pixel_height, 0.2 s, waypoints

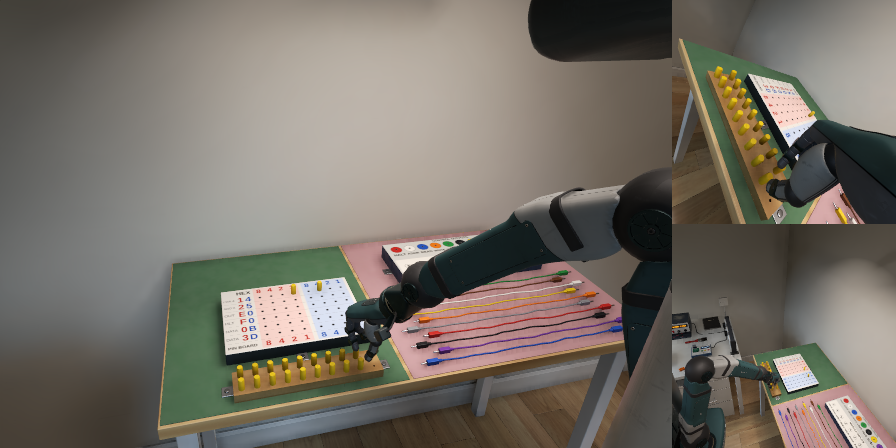R 68 629 700, 0 100 0, -66 0 75, 10, tips 15 29 124, 15 64 125, 7 44 75. Camera 692, 1 45 89, 100 -3 0

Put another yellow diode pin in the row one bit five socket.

R361355049500499500501t500500500i500500500m500500500
